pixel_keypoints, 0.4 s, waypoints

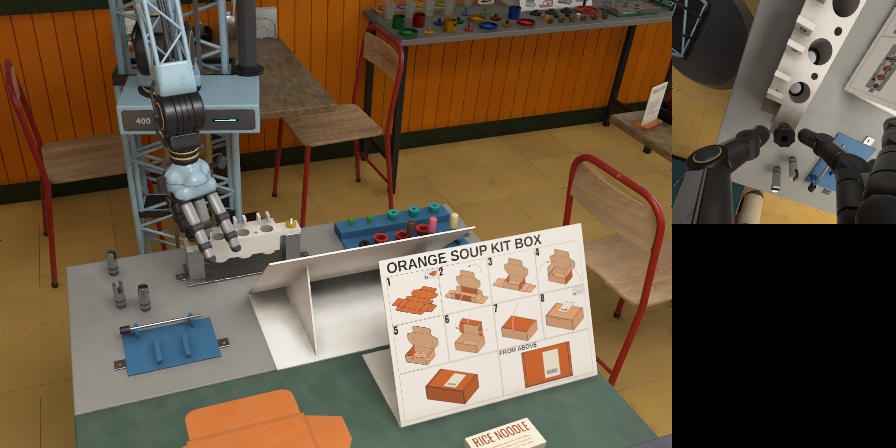R -314 14 1520, -3 84 55, 66 43 -62, 38, tips 0 -32 176, 30 124 157, 0 29 178, -30 123 158. Base. Camera 1786, 3 -83 -55

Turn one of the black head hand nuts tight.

R351437500345505490366510509t500506500i500500500m500496500r500502498 B500500500
